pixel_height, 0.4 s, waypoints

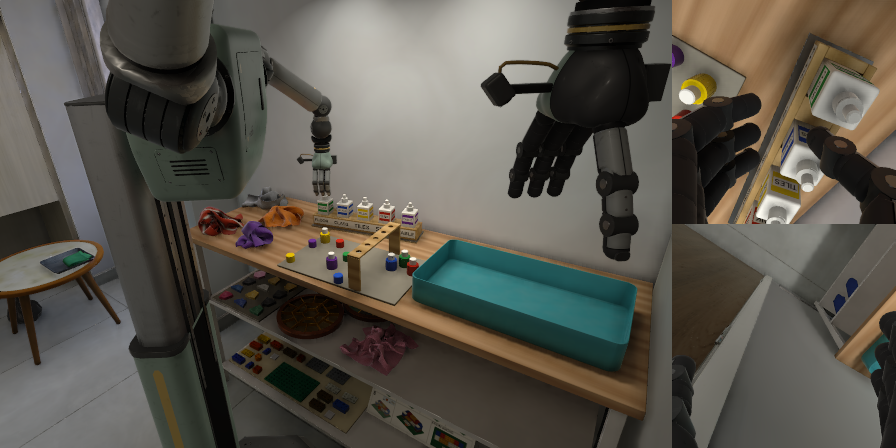R 226 158 370, 0 100 0, 0 0 100, 126, tips 0 -75 145, 23 74 147, 0 74 147, -23 74 147. L -70 502 1454, -1 100 -5, 15 5 99, 33, tips 0 26 145, 23 -25 147, 0 -25 147, -23 -25 147. Base. Camera 670, -2 41 91, 100 5 0

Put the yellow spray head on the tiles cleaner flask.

R569206511500500500500 L322195165501466501513t500507500i500494500m500494499r500494500 B500500500
